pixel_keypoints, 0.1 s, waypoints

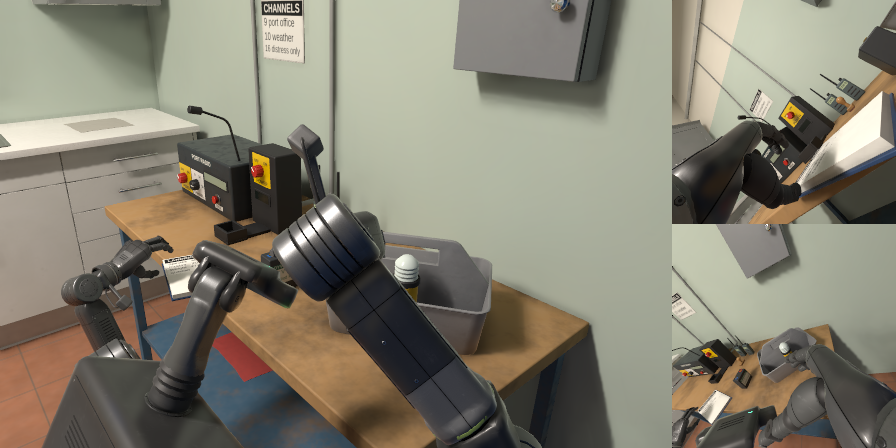R -21 24 654, -50 18 85, 84 -16 52, 96, tips 15 -12 123, 21 106 124, 4 106 125, -13 107 122, -28 104 102. L -465 99 1339, 30 18 94, -44 90 -3, 53, tips 15 -14 125, 24 -83 126, 6 -81 126, -10 -40 66, -21 -39 60. Camera 667, 1 -92 -39

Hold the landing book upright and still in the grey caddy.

R534502500443538500520514500 L287556504320575502329543497t500494499i500502500m500502499r500500499l500500500
